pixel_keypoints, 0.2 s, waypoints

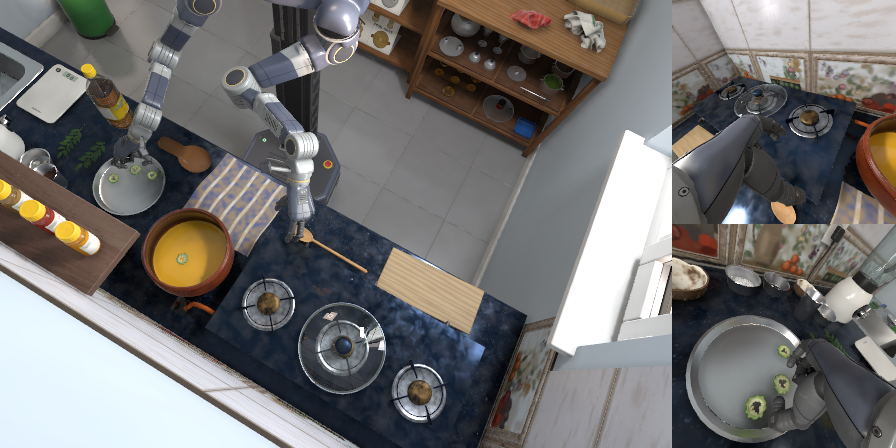R -681 -194 1443, -2 47 88, -98 17 -11, 30, tips 16 16 107, 16 78 108, 6 43 74, -10 40 66, -22 39 59. L -147 -3 1204, -44 46 77, -39 -87 30, 86, tips 15 4 124, 24 -97 125, 6 -97 126, -10 -40 66, -21 -39 59. Base. Camera 1386, 7 -35 -93

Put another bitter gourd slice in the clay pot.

R288383520311414519293418518t500500500m500500500r500500500l500500500 L463465500440471501455523499t500500500i500500500m500499500r499500500l500500500 B500500500
